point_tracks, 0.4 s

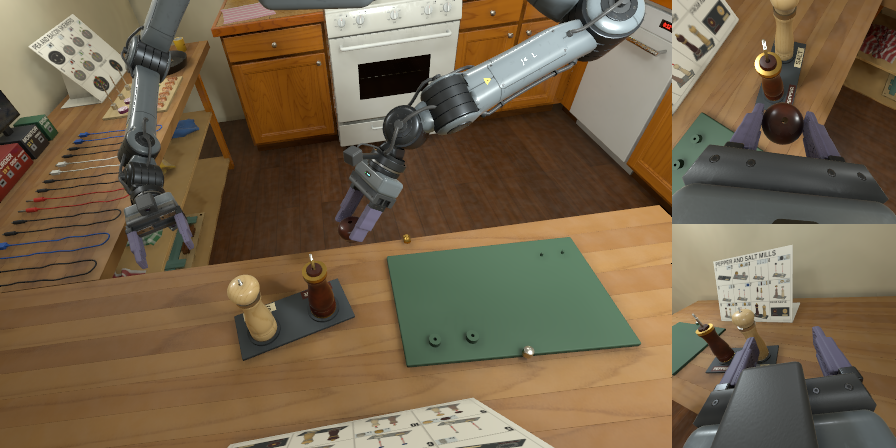R -326 51 700, 47 71 -52, -88 40 -25, 78. L 28 3 714, -46 82 34, -41 -54 74, 55. Base. Camera 686, -11 -69 -71
0: (150.7, 206.0, 0.762)
1: (189.2, 239.0, 0.712)
2: (137.8, 260.4, 0.687)
10: (380.5, 170.9, 0.673)
11: (341.5, 214.5, 0.742)
12: (358.4, 235.2, 0.687)
base: (0.000, 0.000, 0.000)

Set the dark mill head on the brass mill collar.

0: (150.6, 205.9, 0.762)
1: (189.2, 238.9, 0.712)
2: (137.7, 260.3, 0.687)
10: (362.0, 161.3, 0.632)
11: (320.2, 212.6, 0.681)
12: (342.3, 230.3, 0.642)
